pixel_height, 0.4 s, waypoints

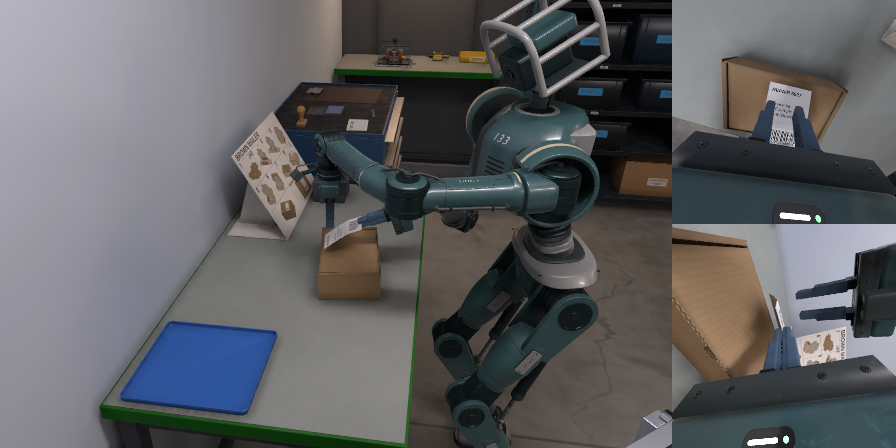R 61 706 1307, -94 34 3, -34 -94 2, 0. L -24 692 1297, -1 100 0, 1 0 100, 26. Base. Camera 863, -1 48 88, 100 1 0

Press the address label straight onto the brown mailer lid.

R370237112500500499500 L333234124500501500500 B500500500
